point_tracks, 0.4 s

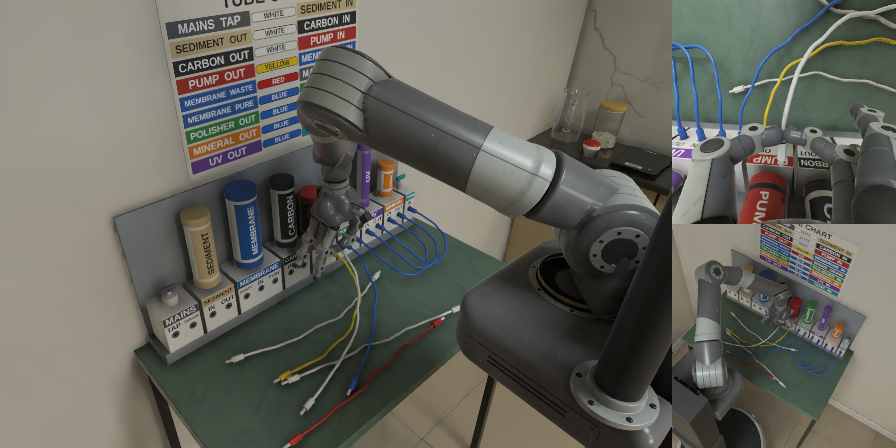R 7 61 1199, 4 81 59, -74 42 -52, 0, tips 0 -12 159, 30 95 176, 0 8 161, -30 105 172. Base. Camera 1715, 0 -84 -55
0: (336.2, 207.6, 1.128)
1: (341.0, 246.1, 1.204)
2: (335.0, 249.7, 1.193)
3: (0.000, -0.012, 0.159)
4: (0.030, 0.095, 0.176)
5: (0.000, 0.008, 0.161)
6: (-0.030, 0.105, 0.172)
base: (0.000, 0.000, 0.000)

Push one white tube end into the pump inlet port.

0: (331.6, 231.4, 1.166)
1: (337.7, 262.9, 1.252)
2: (332.3, 267.4, 1.243)
3: (0.000, 0.005, 0.147)
4: (0.030, 0.094, 0.176)
5: (0.000, -0.018, 0.142)
6: (-0.030, 0.108, 0.170)
